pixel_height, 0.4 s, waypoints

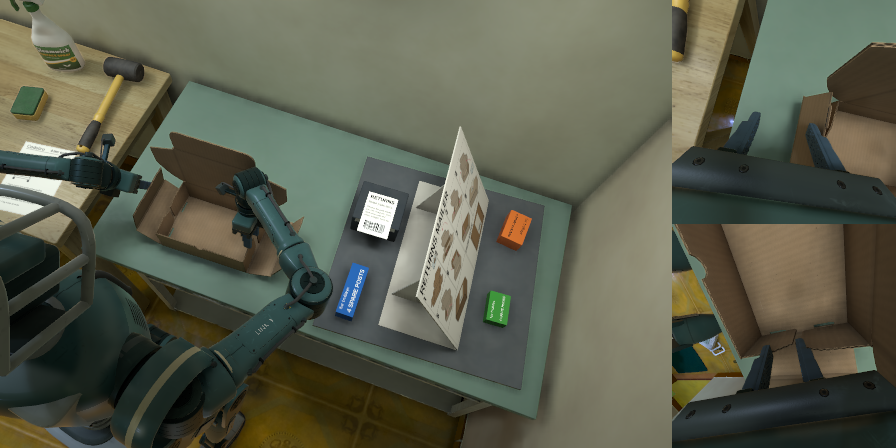R -162 1180 527, -7 98 -21, 33 22 92, 33. L -468 1131 657, 13 90 42, 95 0 -30, 64. Base. Camera 1262, 4 90 43, 100 -5 0

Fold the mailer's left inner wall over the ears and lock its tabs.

R251238077500500500501 L153187127499500501509 B500500500
